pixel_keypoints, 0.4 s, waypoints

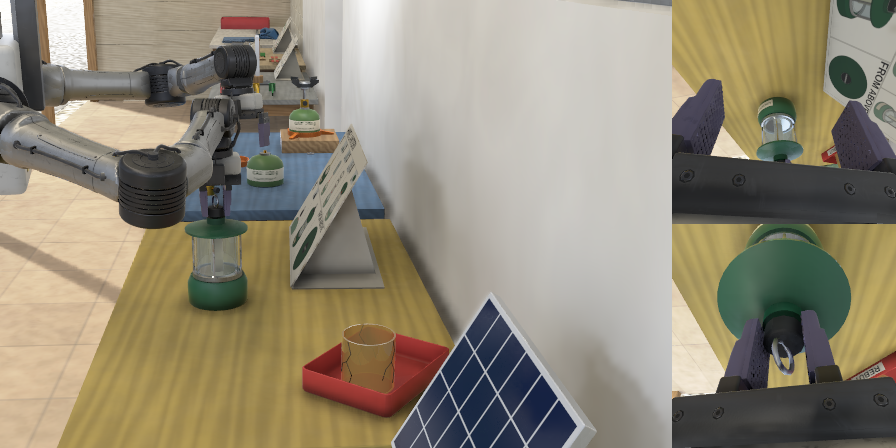R -229 -30 1668, -1 96 29, 98 -4 19, 30. L -207 -180 1924, 6 99 16, 96 -2 -27, 94. Base. Camera 643, 1 -96 -29

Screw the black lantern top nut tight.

R379384501363477500397474502 L401294500 B500500500
